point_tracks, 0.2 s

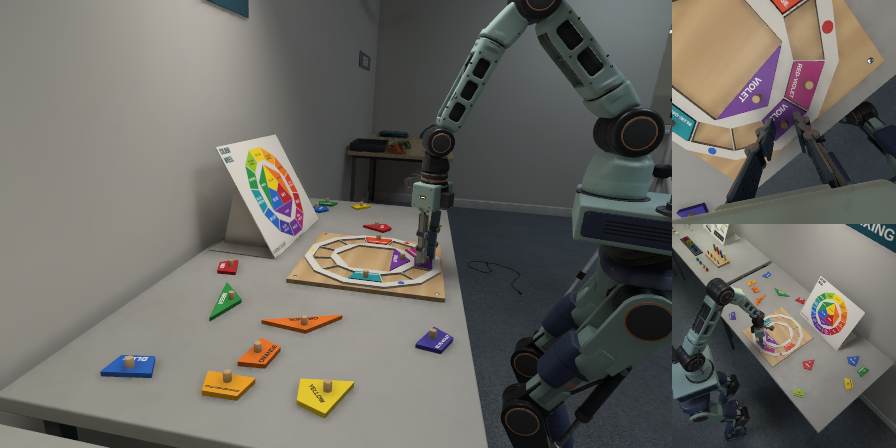R 230 72 1096, -4 95 30, 67 -20 72, 32. Base. Camera 427, 4 -96 -29
0: (430.1, 206.0, 1.060)
1: (419.9, 253.9, 1.077)
2: (430.3, 248.9, 1.115)
base: (0.000, 0.000, 0.000)

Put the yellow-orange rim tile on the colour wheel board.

0: (430.5, 204.0, 1.059)
1: (420.2, 252.0, 1.076)
2: (430.7, 247.1, 1.114)
